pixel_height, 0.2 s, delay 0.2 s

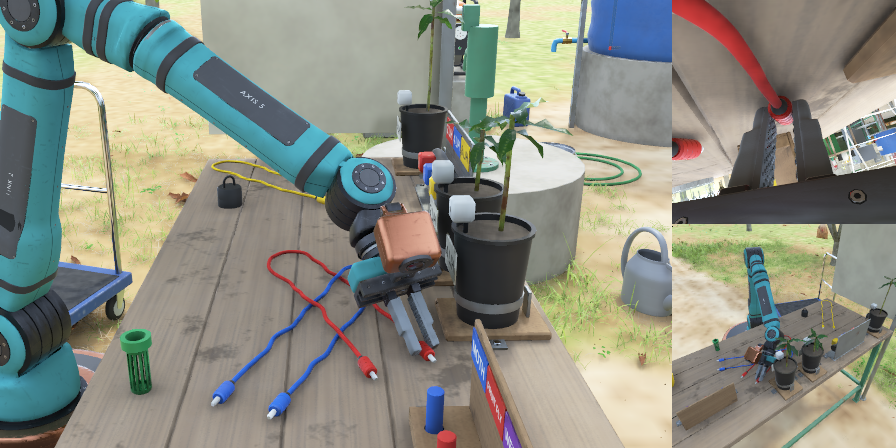R 106 476 840, 34 66 -67, 93 -12 35, 14. Camera 495, 0 35 94, 100 1 0

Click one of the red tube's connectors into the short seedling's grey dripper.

R416321044500498500486
